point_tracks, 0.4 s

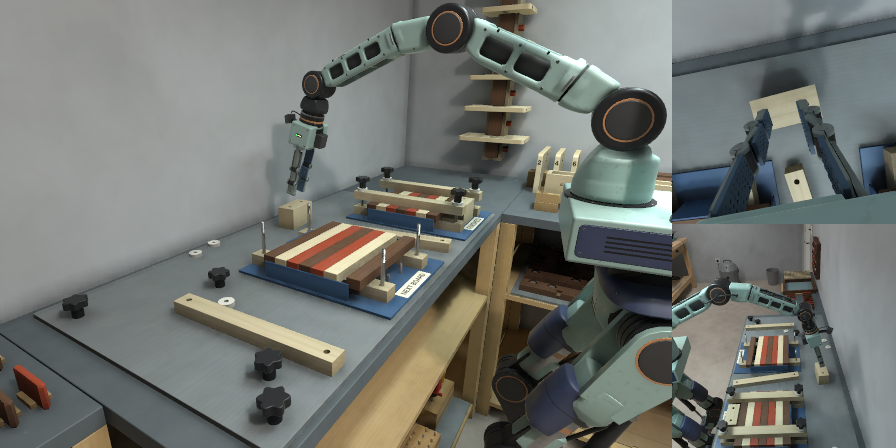R -110 -108 1179, -24 87 43, 46 -29 84, 35. Base. Camera 401, 0 -95 -32
0: (305.0, 144.0, 1.127)
1: (290.6, 186.6, 1.156)
2: (301.2, 182.5, 1.202)
base: (0.000, 0.000, 0.000)

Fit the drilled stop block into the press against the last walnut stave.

0: (305.2, 146.9, 1.129)
1: (286.7, 191.0, 1.141)
2: (304.9, 183.6, 1.221)
